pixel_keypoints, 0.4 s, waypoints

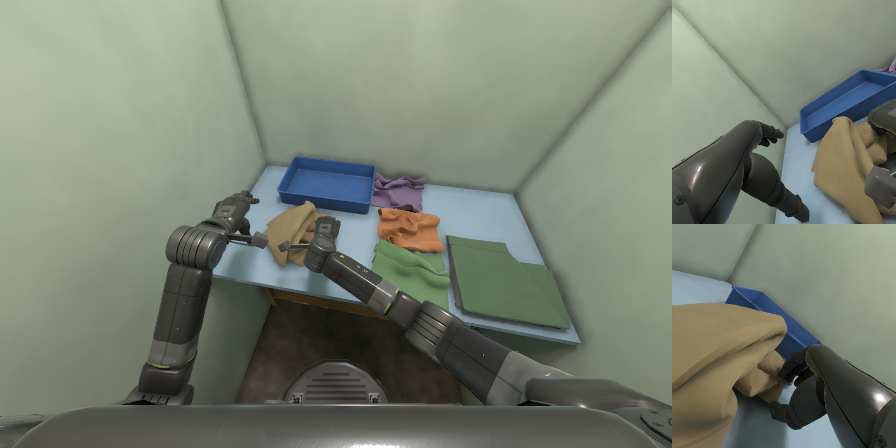R -41 37 783, 3 31 95, 8 -95 30, 36, tips 15 21 124, 21 72 125, 4 73 125, -12 72 122, -28 75 109. L -228 -9 611, 0 26 97, 0 97 -26, 96, tips 15 12 123, 21 -106 124, 4 -106 125, -13 -107 122, -28 -104 102. Base. Head 0 50. Camera 666, 0 -64 -77

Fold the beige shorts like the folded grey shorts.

R484502514487531510488504513t500500500i500499500m500500500r500499500l500500500 L396472500414525500418464500 B500500500 E501500
